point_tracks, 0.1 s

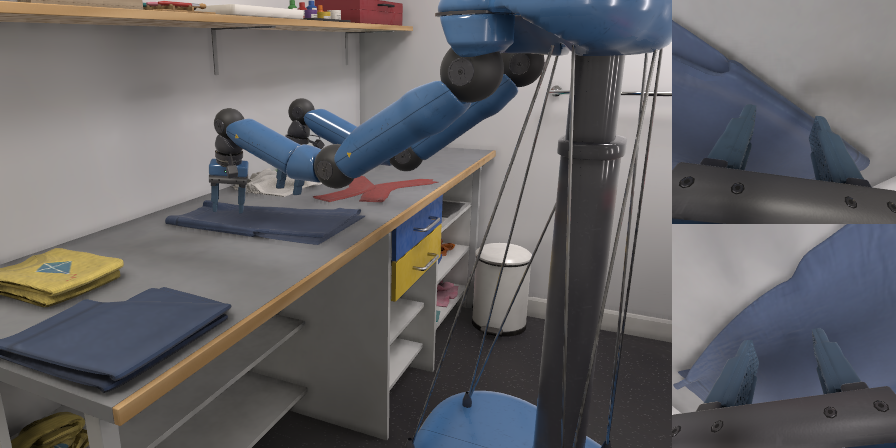R -138 -107 1711, -18 94 29, 78 32 -54, 56. L -281 -46 1525, -9 90 43, -99 -6 -10, 56. Base. Camera 1273, -2 -96 -29
0: (294.7, 146.5, 1.677)
1: (278.5, 182.9, 1.732)
2: (297.7, 190.2, 1.691)
10: (228.0, 162.3, 1.473)
11: (212.7, 204.7, 1.521)
12: (241.9, 206.4, 1.529)
base: (0.000, 0.000, 0.000)

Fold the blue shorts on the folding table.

0: (293.0, 148.4, 1.680)
1: (277.3, 185.2, 1.736)
2: (298.8, 192.1, 1.693)
10: (232.3, 162.6, 1.485)
11: (216.7, 204.2, 1.537)
12: (247.6, 207.4, 1.533)
